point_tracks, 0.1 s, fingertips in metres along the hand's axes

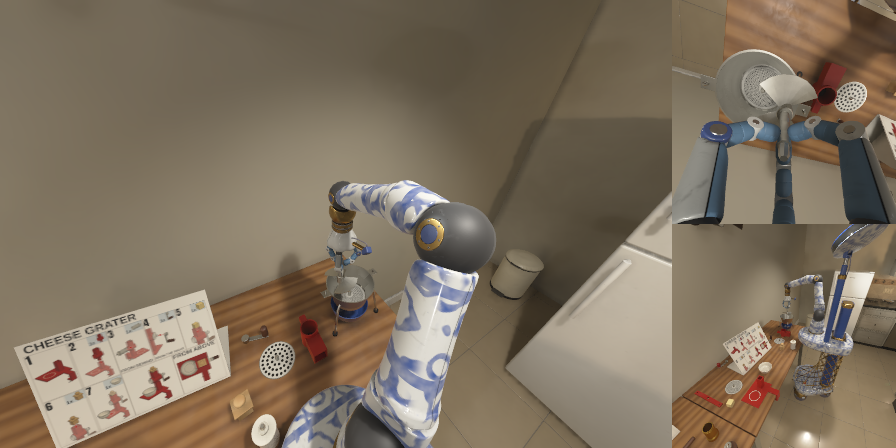R 17 134 721, 0 83 56, -95 17 -25, 9, tips 0 -13 132, 12 6 132, -10 5 132. Base. Camera 825, 0 -82 -57
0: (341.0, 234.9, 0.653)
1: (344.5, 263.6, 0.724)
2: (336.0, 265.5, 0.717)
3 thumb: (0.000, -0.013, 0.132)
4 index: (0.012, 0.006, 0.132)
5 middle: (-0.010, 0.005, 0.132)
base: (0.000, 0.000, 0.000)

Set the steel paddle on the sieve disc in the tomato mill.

0: (350.2, 232.9, 0.686)
1: (351.6, 260.4, 0.758)
2: (346.0, 261.8, 0.752)
3 thumb: (0.000, -0.007, 0.129)
4 index: (0.005, 0.000, 0.126)
5 middle: (-0.003, 0.003, 0.127)
